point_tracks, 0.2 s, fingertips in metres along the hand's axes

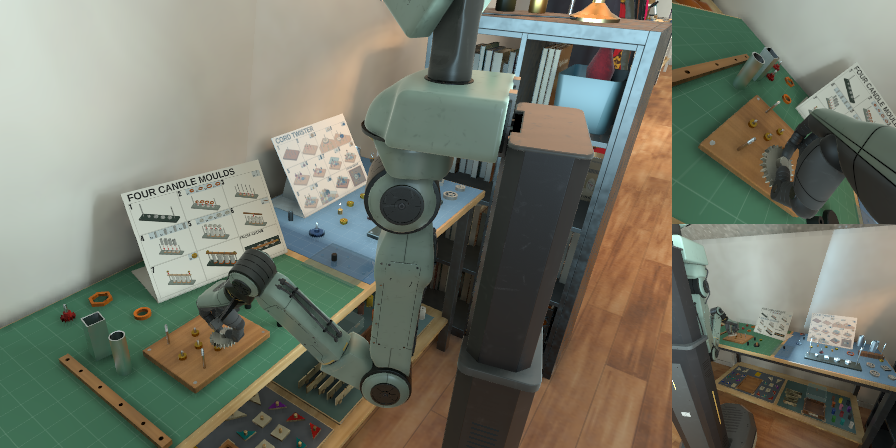R -247 245 1105, 8 80 60, -79 -31 52, 5, tips 22 38 128, 24 70 131, 8 53 79, -13 51 70. Base. Camera 821, 3 -88 -47
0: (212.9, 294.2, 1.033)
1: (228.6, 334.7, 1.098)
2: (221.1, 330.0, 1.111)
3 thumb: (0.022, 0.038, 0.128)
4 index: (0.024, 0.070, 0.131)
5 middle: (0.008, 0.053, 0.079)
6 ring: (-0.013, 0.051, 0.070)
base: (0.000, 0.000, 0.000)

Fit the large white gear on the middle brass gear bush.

0: (197.0, 289.6, 1.042)
1: (212.8, 329.6, 1.109)
2: (207.0, 325.8, 1.119)
3 thumb: (0.022, 0.042, 0.127)
4 index: (0.025, 0.067, 0.130)
